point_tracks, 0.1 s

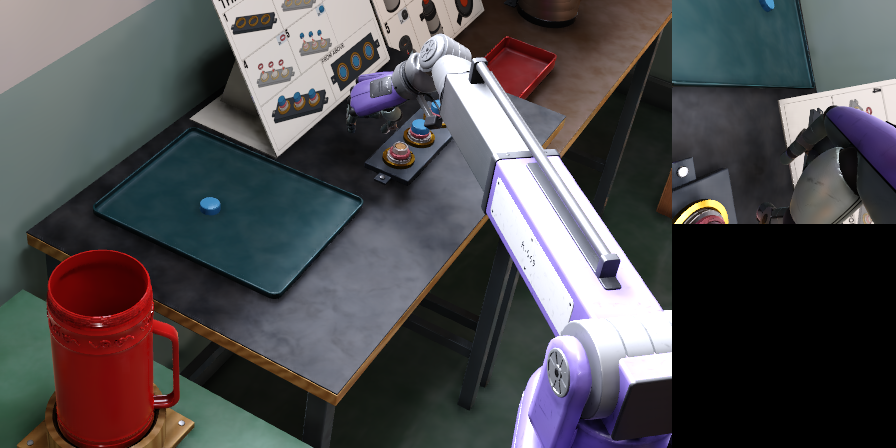R 57 -169 1963, -3 41 91, -100 -2 -3, 23, tips 15 18 122, 15 77 123, 6 36 85, -8 32 78, -18 32 70. Base. Camera 1200, 10 -76 -64
0: (371.5, 91.6, 1.853)
1: (379.6, 126.9, 1.963)
2: (355.0, 126.5, 1.962)
3: (0.015, 0.018, 0.122)
4: (0.015, 0.077, 0.123)
5: (0.006, 0.036, 0.085)
6: (-0.008, 0.032, 0.078)
7: (-0.018, 0.032, 0.070)
base: (0.000, 0.000, 0.000)

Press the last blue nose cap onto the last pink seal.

0: (344.2, 99.7, 1.826)
1: (351.5, 135.1, 1.936)
2: (327.0, 135.3, 1.933)
5: (0.006, 0.037, 0.086)
7: (-0.018, 0.033, 0.071)
